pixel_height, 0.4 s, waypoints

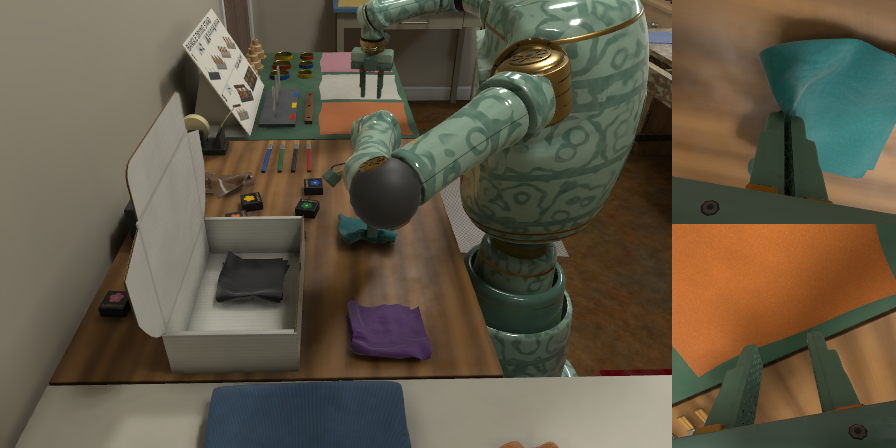R 98 535 1429, 0 100 1, 98 0 -22, 35. L 71 606 856, 0 100 0, 0 0 100, 3. Base. Camera 648, 0 57 82, 100 0 0

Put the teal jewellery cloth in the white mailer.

R370092113 L371225050499500500500 B500500500
